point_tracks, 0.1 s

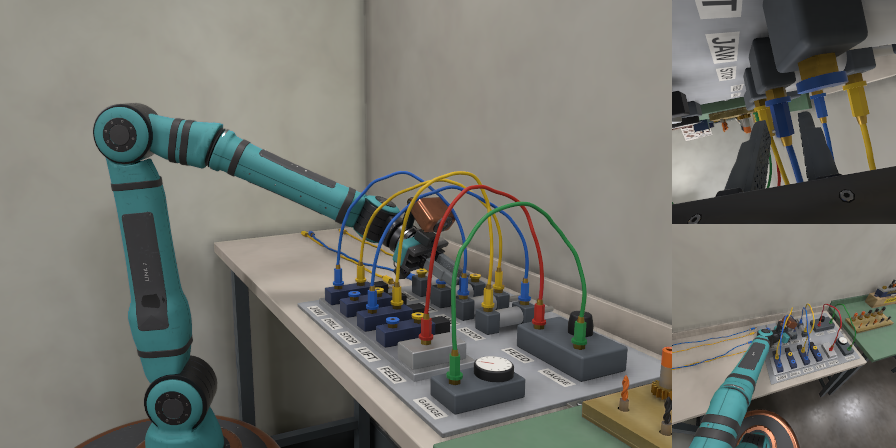R 234 104 1235, 66 51 -55, 71 -17 69, 26. Camera 453, -2 -98 -21
0: (411.0, 244.0, 1.302)
1: (449.1, 279.4, 1.220)
2: (462.9, 273.9, 1.251)

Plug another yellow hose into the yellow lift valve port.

0: (400.1, 230.7, 1.329)
1: (436.5, 264.6, 1.247)
2: (449.0, 262.3, 1.282)
